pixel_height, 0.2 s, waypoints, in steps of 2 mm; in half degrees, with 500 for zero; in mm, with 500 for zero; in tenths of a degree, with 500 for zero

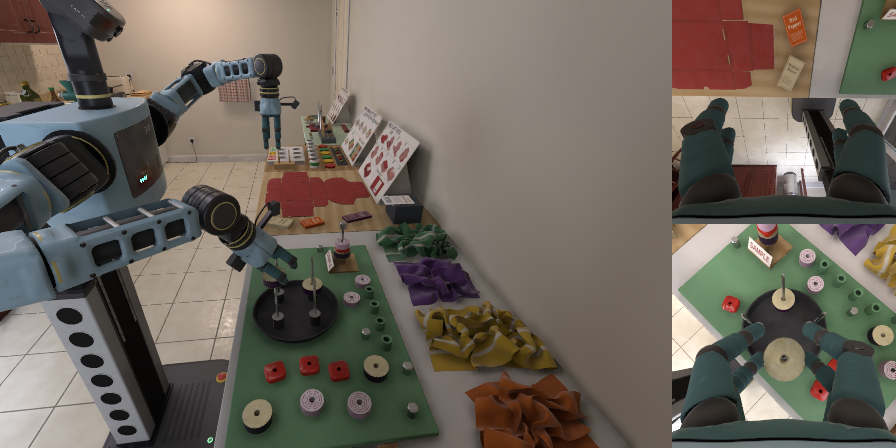R -112 405 548, 35 82 46, 79 1 -61, 38, tips 19 -27 131, 19 27 131, -19 29 131, -19 -28 131. L -204 274 1073, 0 100 0, 14 0 -99, 112, tips 19 66 131, 19 -66 131, -19 -66 131, -19 66 131. Base. Camera 1444, 1 48 88, 100 -2 0

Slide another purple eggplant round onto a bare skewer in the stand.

R278268516500499499500t500500500i500500500m500491498r500508499 L272139585500500500500 B500500500
